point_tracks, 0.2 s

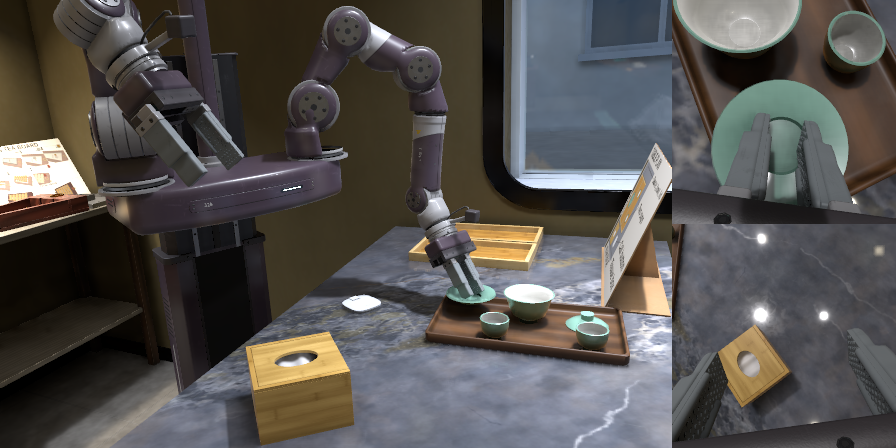R -149 -73 649, 63 78 7, -24 28 -93, 94. L 283 138 1126, 40 88 -27, -81 21 -54, 24. Base. Camera 503, -8 -96 -26
0: (146.8, 83.2, 0.640)
1: (231.1, 154.9, 0.702)
2: (188.4, 171.1, 0.595)
10: (444.2, 238.3, 1.158)
11: (463.2, 291.8, 1.114)
12: (477.3, 286.2, 1.137)
base: (0.000, 0.000, 0.000)

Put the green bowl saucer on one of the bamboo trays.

0: (146.8, 83.1, 0.641)
1: (231.0, 154.8, 0.702)
2: (188.3, 170.7, 0.596)
10: (444.4, 229.0, 1.191)
11: (465.8, 280.0, 1.149)
12: (478.2, 273.9, 1.178)
